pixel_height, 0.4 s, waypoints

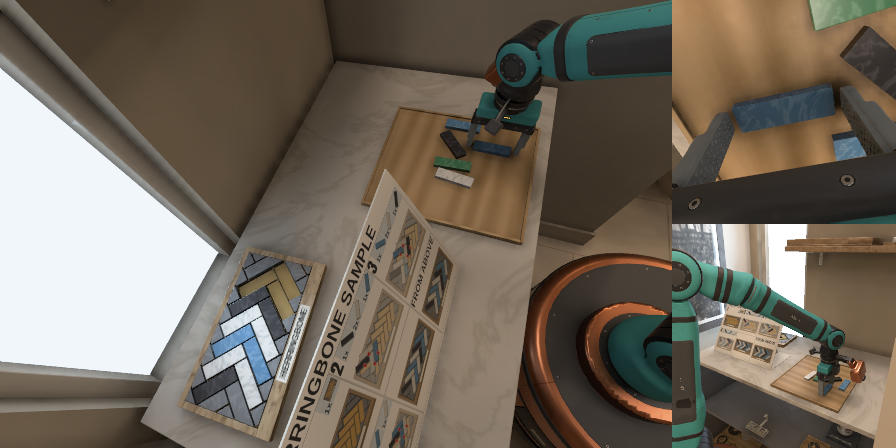R 273 622 509, 0 100 0, -92 0 39, 90. Base. Camera 649, -13 88 47, 99 14 0

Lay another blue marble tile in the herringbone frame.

R493144027500500500480 B500500500
